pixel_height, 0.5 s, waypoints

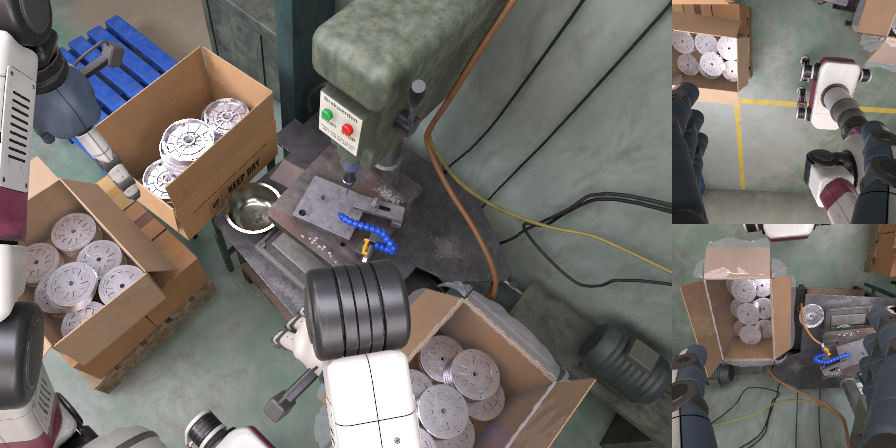R 37 589 107, 0 100 -1, -75 0 66, 126, tips 0 -75 145, 23 74 147, 0 74 147, -23 74 147. L -289 542 369, 0 100 -1, 75 0 -66, 126, tips 0 76 145, 23 -74 147, 0 -74 147, -23 -74 147. Camera 1403, 6 89 45, 100 -6 0

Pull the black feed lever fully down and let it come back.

R332376709499500501500 L173180698484500515500
